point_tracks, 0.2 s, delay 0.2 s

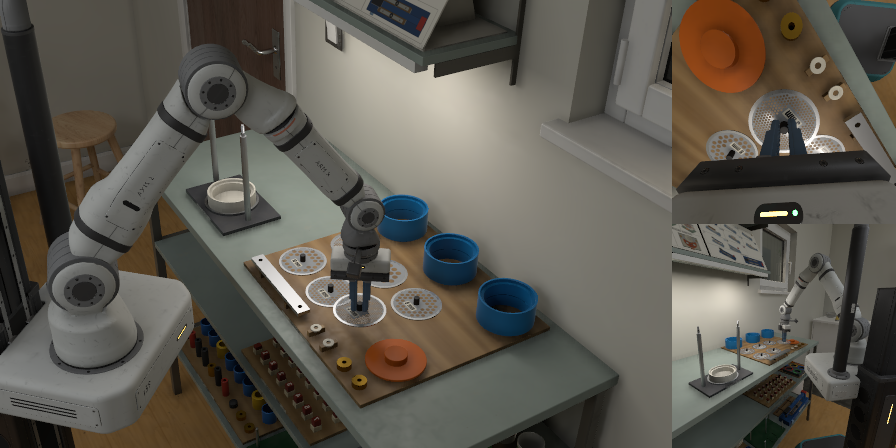R 46 156 1665, 0 84 55, -100 -5 7, 11. Base. Camera 1099, 0 -84 -54
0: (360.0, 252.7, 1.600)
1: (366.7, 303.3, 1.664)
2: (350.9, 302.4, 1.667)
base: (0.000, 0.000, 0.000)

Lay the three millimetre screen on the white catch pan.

0: (321.9, 228.5, 1.644)
1: (327.3, 278.5, 1.710)
2: (317.3, 278.0, 1.711)
